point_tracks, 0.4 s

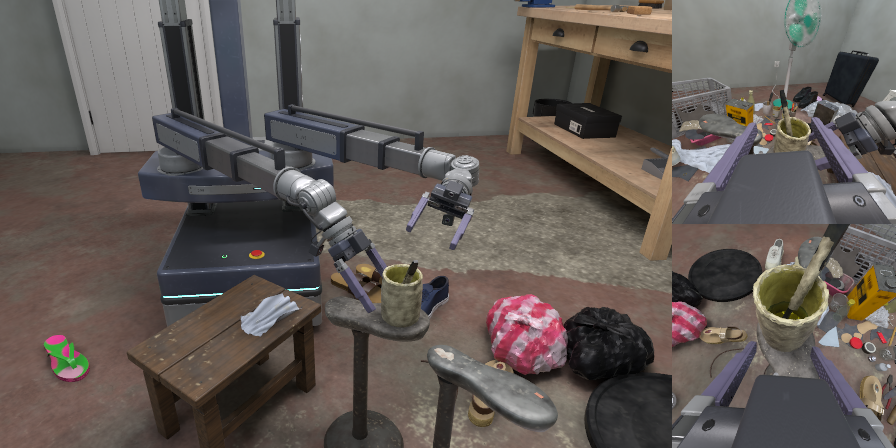R 92 146 980, 55 84 -2, -59 37 -72, 80. L 190 20 950, -45 59 -67, -89 -38 27, 80. Camera 1000, -1 -90 -44
0: (347.9, 245.0, 0.983)
1: (392.2, 283.1, 1.017)
2: (366.7, 306.3, 0.944)
10: (449.1, 199.5, 1.030)
11: (407.9, 223.7, 0.963)
12: (455.2, 243.0, 0.936)

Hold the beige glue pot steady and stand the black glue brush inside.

0: (323.7, 236.8, 1.016)
1: (367.4, 273.9, 1.050)
2: (341.0, 295.7, 0.978)
10: (449.1, 199.8, 1.030)
11: (407.9, 223.9, 0.963)
12: (455.2, 243.2, 0.936)
